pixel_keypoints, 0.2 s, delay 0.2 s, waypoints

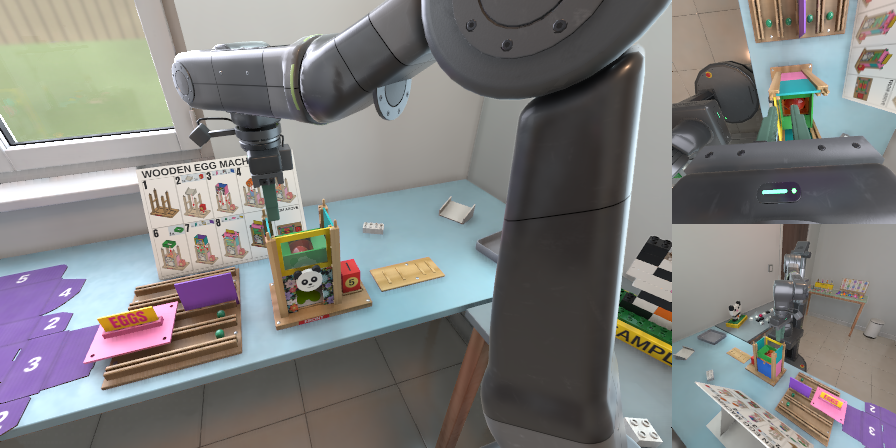R -115 -25 550, 3 84 54, -28 -51 81, 19. Base. Camera 1303, -3 -84 -54

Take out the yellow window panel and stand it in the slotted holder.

R459427554468523549464507546 B500499500
